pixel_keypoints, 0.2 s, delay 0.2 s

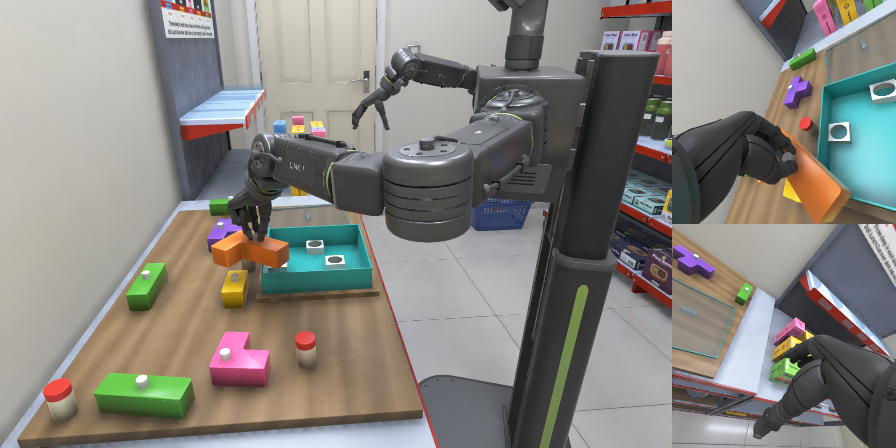R 106 -296 1292, 2 92 40, -96 -9 26, 81, tips 13 -10 103, 18 89 104, 3 90 105, -11 90 102, -24 88 86. L -151 19 813, -1 91 41, 70 29 -65, 6, tips 13 -29 104, 20 -47 105, 4 -48 105, -9 -36 47, -18 -35 43. Base. Camera 490, -2 -92 -40

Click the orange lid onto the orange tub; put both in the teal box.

R534292500t500500500 L468408578472495575470489575t502485495i497509497m500509496r500500500l500500500 B500500500
